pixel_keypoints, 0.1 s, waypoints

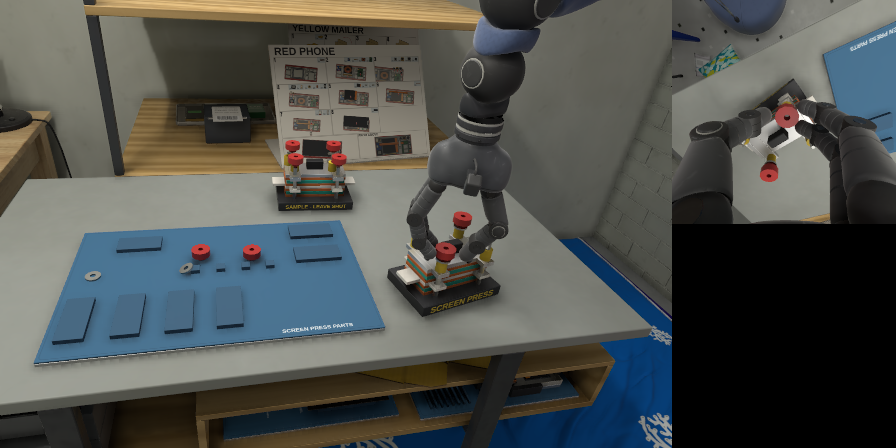R 173 33 740, -8 85 53, -97 -20 17, 32, tips 0 -28 177, 15 27 178, -15 27 178. Base. Camera 522, 7 -85 -52

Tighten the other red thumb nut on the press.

R629426500629529513593532487t500499500i500502500m500501500 B500500500
